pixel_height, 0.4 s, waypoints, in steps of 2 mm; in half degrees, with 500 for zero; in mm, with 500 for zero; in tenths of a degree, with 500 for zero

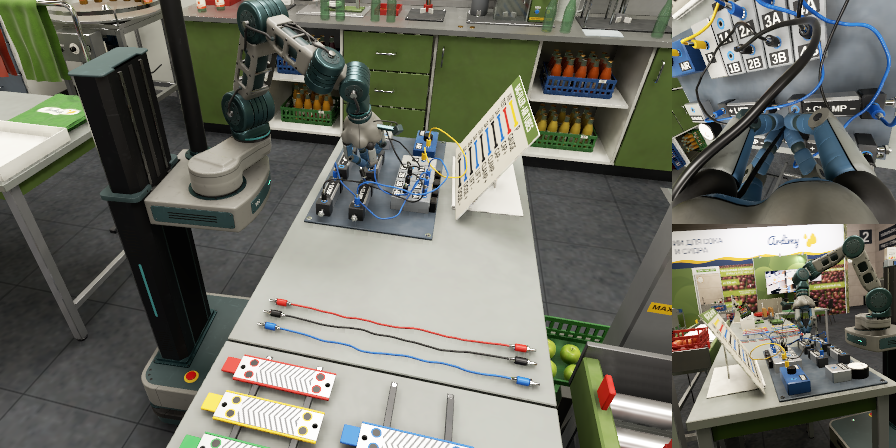R 80 609 1141, 15 93 33, -92 26 -30, 5, tips 0 -12 158, 13 0 157, 0 12 158, -12 0 158. Base. Camera 1584, 0 59 81, 100 1 0

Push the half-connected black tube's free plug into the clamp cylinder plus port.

R366159487500500500498t500501499i499500499m500499500r501500500 B500500500
